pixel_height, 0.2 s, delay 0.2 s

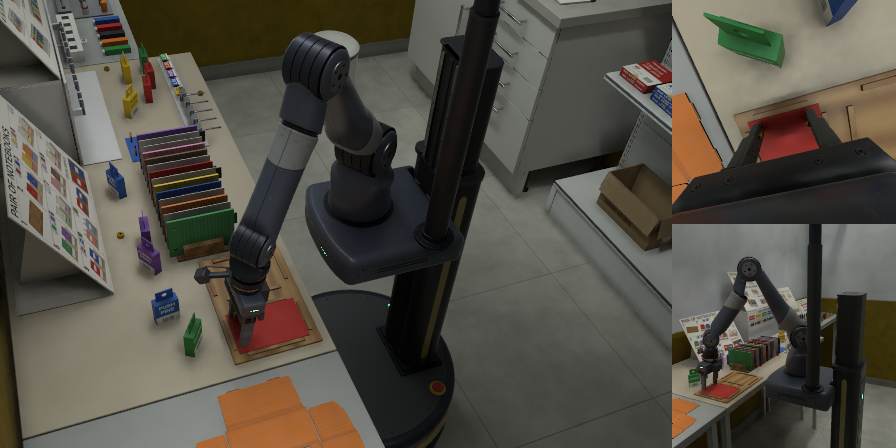R -113 1155 926, -12 99 -6, -38 1 92, 64. Base. Camera 1182, 5 68 73, 100 -7 0

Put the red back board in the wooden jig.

R238326026500500500512 B500500500
